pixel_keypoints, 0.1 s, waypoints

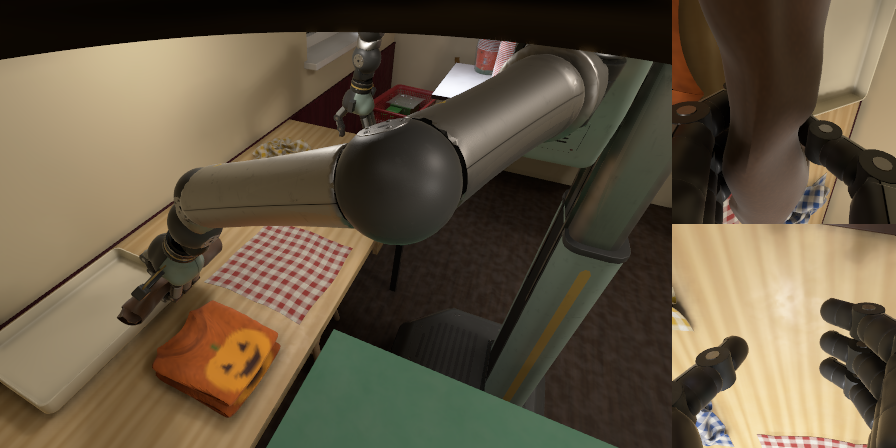R 50 -271 1146, -13 71 69, 88 40 -25, 48, tips 0 -34 145, 23 32 146, 0 32 147, -23 32 146. L -327 106 707, -53 47 71, -73 -67 -11, 6, tips 0 13 144, 23 -10 146, 0 -11 146, -23 -9 146. Base. Camera 1446, 1 -77 -64

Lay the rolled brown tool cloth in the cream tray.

R522312501504360501526374499t500501500i500500500m500500500r500500500 L341544497323577499331587498t500498499i500500499m500502499r500500500 B505503500
